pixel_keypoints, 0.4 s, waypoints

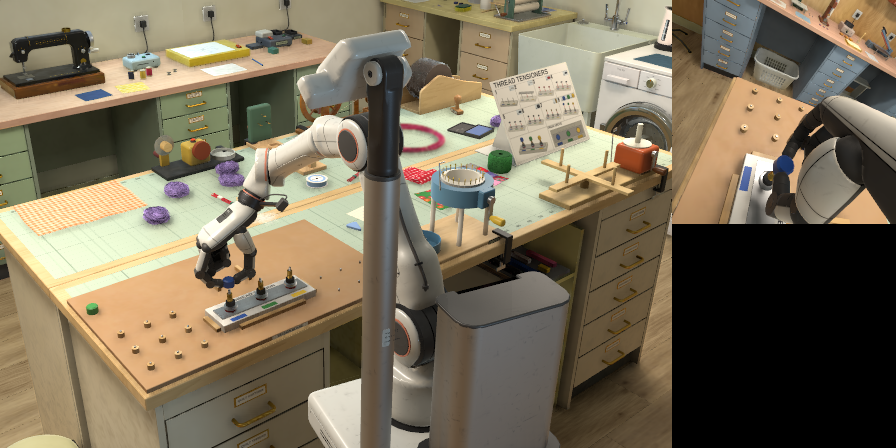R -248 143 1812, 6 94 35, -92 18 -34, 10, tips 24 44 154, 26 87 156, 9 64 89, -14 60 80, -31 60 72. Base. Camera 1042, 0 -89 -45

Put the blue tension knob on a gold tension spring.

R386521501396592500388595502t501510496i502490496m500500500r500500500l501499500 B500500500
